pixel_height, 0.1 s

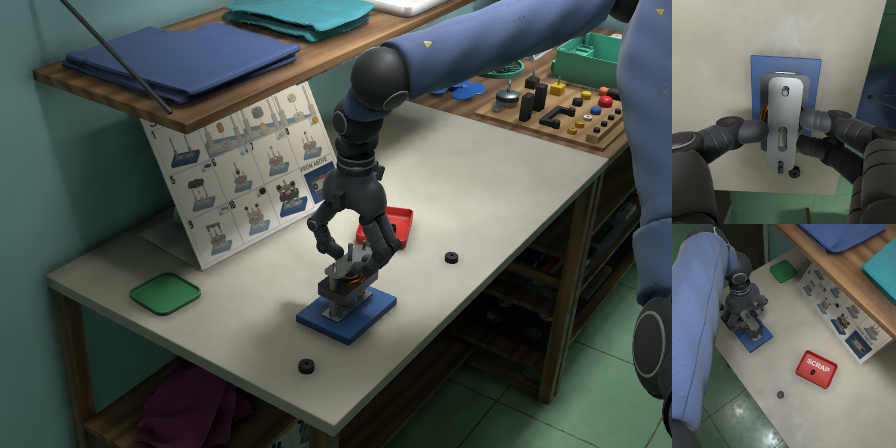R 49 798 1238, -1 100 0, 81 1 -58, 29, tips 0 -27 158, 15 24 160, -15 24 160. Base. Camera 904, 2 50 86, 100 -3 0

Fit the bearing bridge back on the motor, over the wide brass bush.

R349262105500500500482t500508497i500493497m500493497 B500500500
